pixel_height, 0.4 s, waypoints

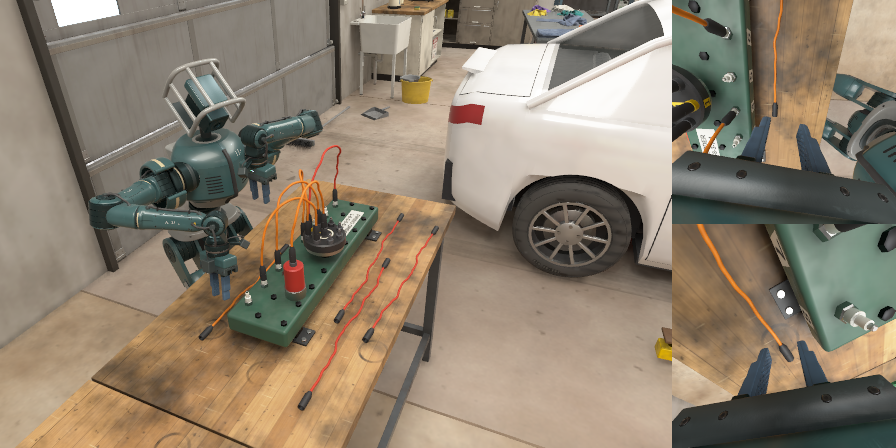R -349 890 1072, -2 96 -27, 78 -15 -60, 36. L -256 735 1356, -1 100 5, -83 -4 56, 36. Base. Camera 990, -1 53 85, 100 2 0

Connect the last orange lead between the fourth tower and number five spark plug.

R210302088478482530500 L273228117544483474500
